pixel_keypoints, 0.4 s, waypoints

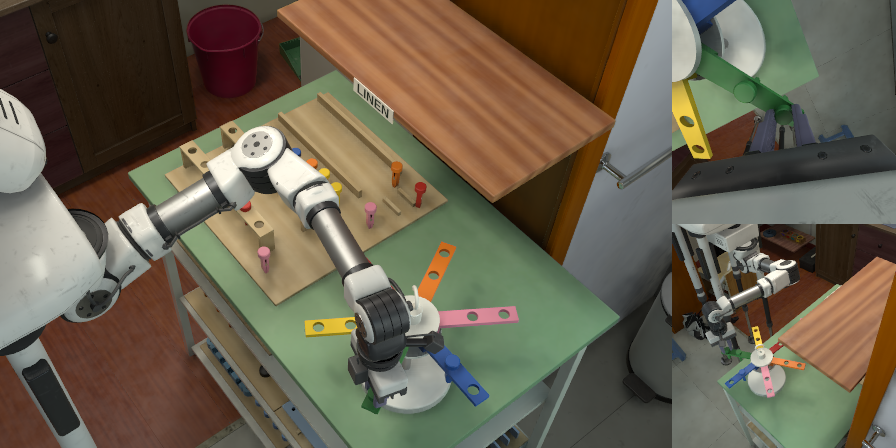R 64 271 1357, -1 63 78, 38 72 -58, 23. Camera 1411, 1 -63 -77

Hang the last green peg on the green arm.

R542692500531726503546771497
